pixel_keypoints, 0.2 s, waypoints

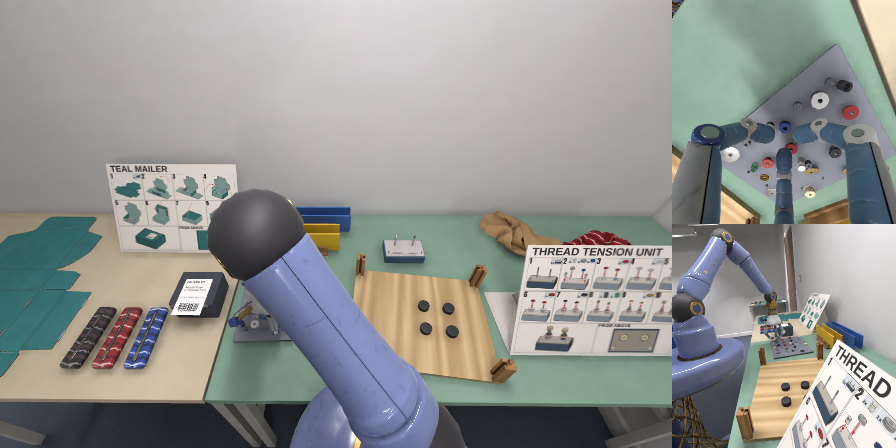R -169 252 788, 1 72 69, -38 -64 67, 23, tips 0 -20 132, 17 10 133, -16 10 133. Base. Camera 786, 0 -72 -69

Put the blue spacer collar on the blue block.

R430597503439648498437624507t500500500i501500500m500500500
